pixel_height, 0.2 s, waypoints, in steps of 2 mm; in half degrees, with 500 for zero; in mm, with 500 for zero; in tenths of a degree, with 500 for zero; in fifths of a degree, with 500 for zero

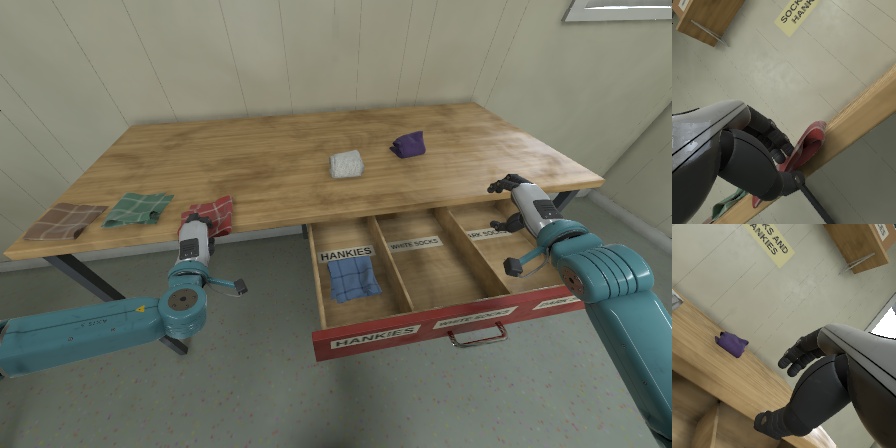R 347 344 398, 0 70 71, 0 -71 70, 59, tips 15 10 124, 21 84 125, 4 84 125. L -306 426 394, -24 62 74, 20 78 -59, 20, tips 15 -29 124, 21 -64 125, 4 -66 125. Base. Head 0 45. Camera 1226, 0 71 71, 100 0 0

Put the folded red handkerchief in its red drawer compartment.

R495206441500500500501t500500500i500500500m500501500 L207230403499500500488t500496500i500507500m500508500 B500500500
